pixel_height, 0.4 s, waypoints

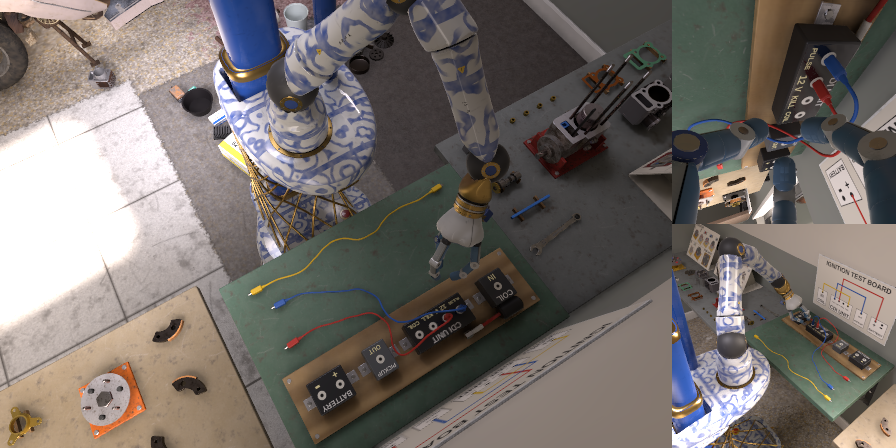R 208 880 252, -20 80 -56, 20 -53 -82, 29, tips 0 -22 146, 20 11 147, -19 12 147. Base. Camera 1013, -2 93 38, 100 2 0

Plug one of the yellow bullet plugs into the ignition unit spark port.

R402269133519465537501t500500500i500500500m500500500 B500500500
